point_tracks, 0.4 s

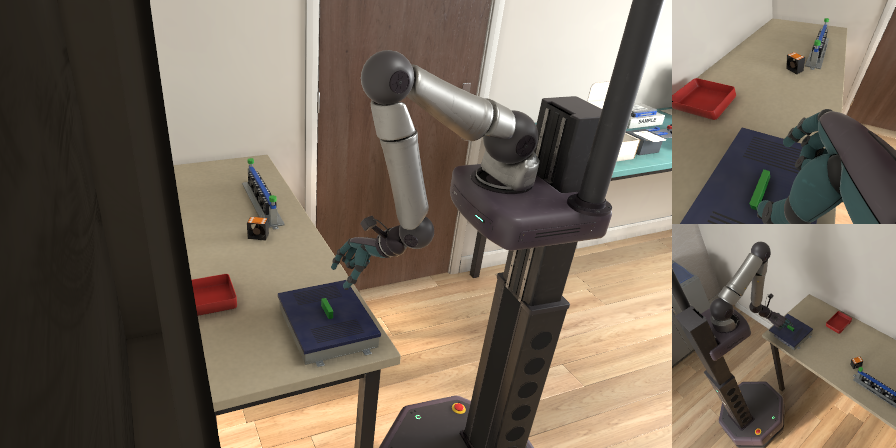R 13 122 1369, -55 80 24, -35 -48 80, 46, tips 15 5 124, 15 88 125, 7 44 74, -10 41 66, -22 38 59. Base. Camera 1801, 3 -86 -50
0: (368.0, 233.9, 1.340)
1: (345.3, 281.0, 1.342)
2: (335.5, 265.8, 1.396)
3: (0.015, 0.005, 0.124)
4: (0.015, 0.088, 0.125)
5: (0.007, 0.044, 0.074)
6: (-0.010, 0.041, 0.066)
7: (-0.022, 0.038, 0.059)
base: (0.000, 0.000, 0.000)

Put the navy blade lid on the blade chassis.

done
